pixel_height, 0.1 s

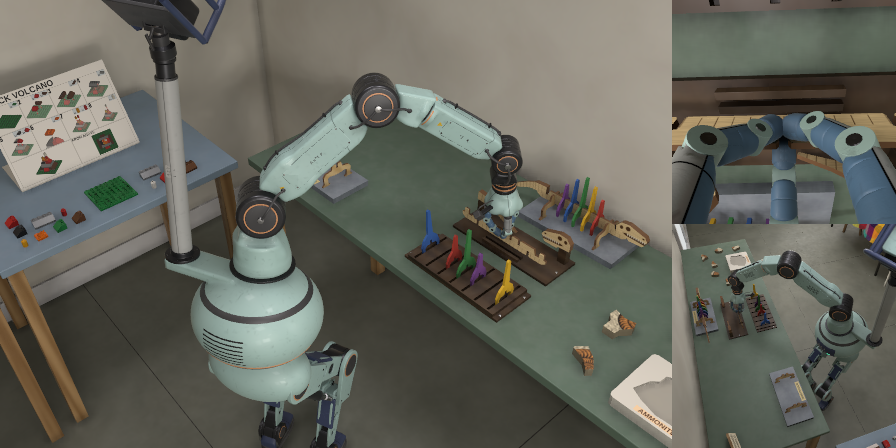R 370 1230 1434, 7 100 5, -13 -4 99, 2, tips 0 -8 146, 7 3 146, -11 6 147. Base. Camera 1282, -3 64 77, 100 5 0

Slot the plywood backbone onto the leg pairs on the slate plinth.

R493224061500500500498t499507496i490500496m513491492 B500500500
